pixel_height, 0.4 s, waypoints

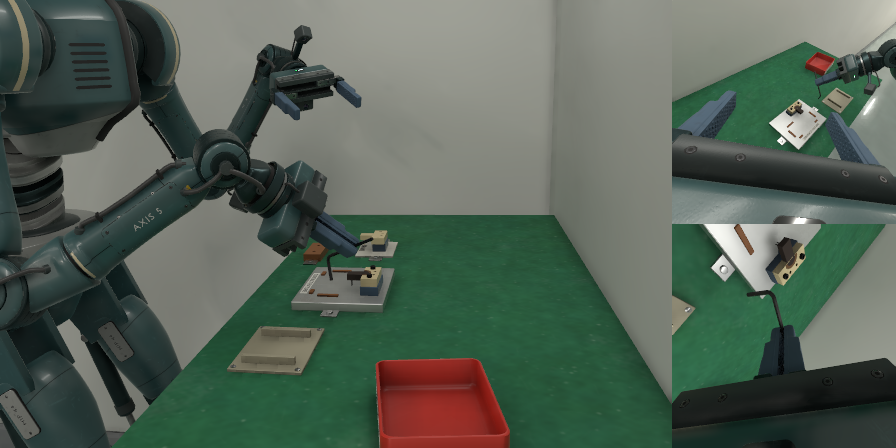R 6 226 830, 70 63 33, 26 -65 71, 3. L -20 57 1138, 46 38 -80, -89 12 -45, 110. Base. Camera 336, -1 23 97, 100 4 0

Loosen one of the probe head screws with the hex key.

R364241109537536501497 L325105279
